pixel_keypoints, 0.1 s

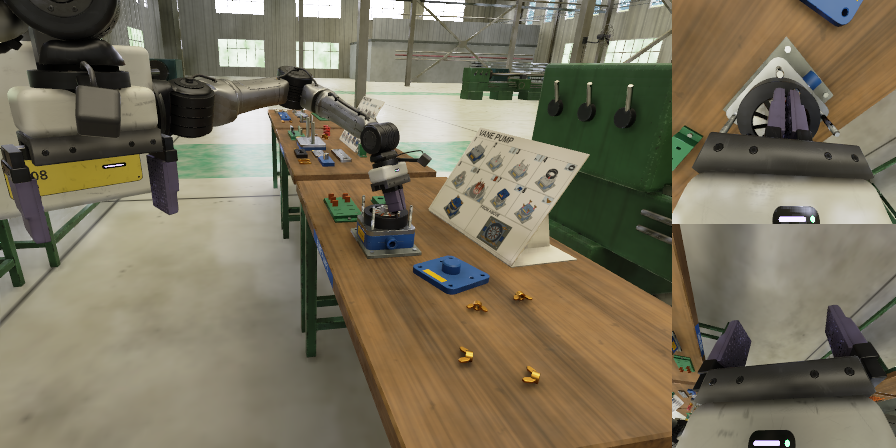R -205 -13 369, -2 93 36, -72 23 -66, 94. L 152 -45 1036, 25 96 10, -68 25 -69, 4. Camera 1256, 2 -93 -36

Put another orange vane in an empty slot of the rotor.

R244262501333458501195499501 L547402502553474497563469506
